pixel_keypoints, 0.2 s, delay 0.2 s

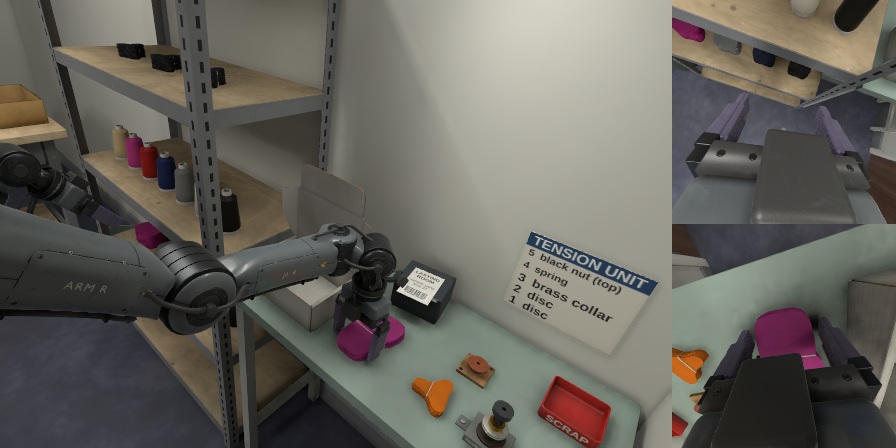R 42 242 807, -15 88 45, -68 -43 59, 93. L -548 -22 894, 28 42 86, 83 34 -44, 94. Base. Camera 1440, 9 -86 -51

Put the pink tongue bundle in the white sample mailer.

R528607505530690520507659491 L221446500
